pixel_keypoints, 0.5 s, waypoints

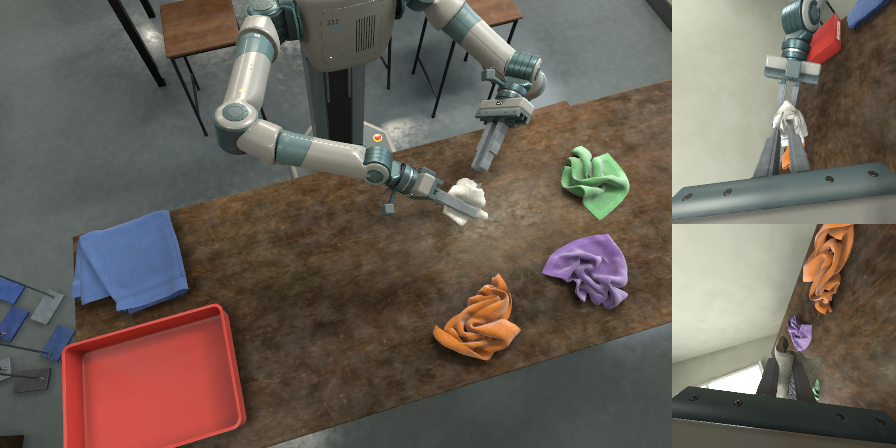R 321 -30 1054, 89 40 23, -22 -7 97, 15. L 351 -144 1053, -41 91 -3, -48 -19 86, 13. Base. Camera 1238, -4 -40 -91

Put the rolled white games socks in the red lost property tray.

R588450501632482504626481497 L661345499636411499647412499 B517416500
